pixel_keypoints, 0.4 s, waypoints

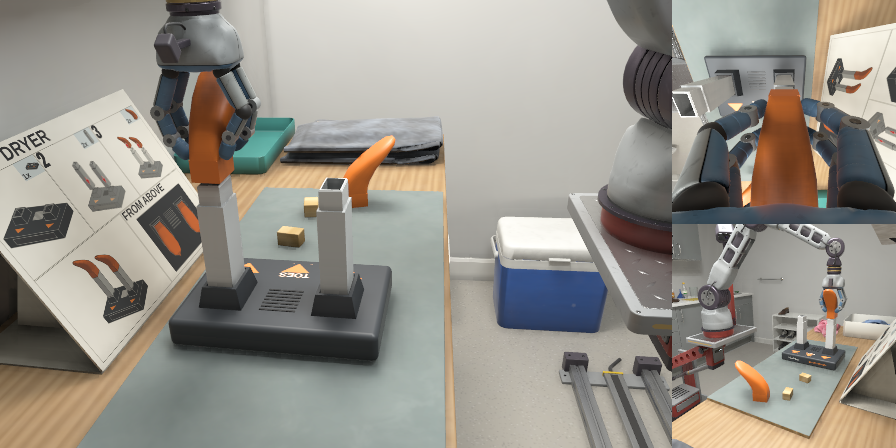R -151 -97 717, 3 91 41, -99 -4 16, 32, tips 18 -23 146, 18 25 146, -18 24 146, -18 -24 146. Base. Camera 473, -4 -91 -42

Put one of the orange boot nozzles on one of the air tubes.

R365255514393405514363405511t500522492i500468487m500469487r500531487
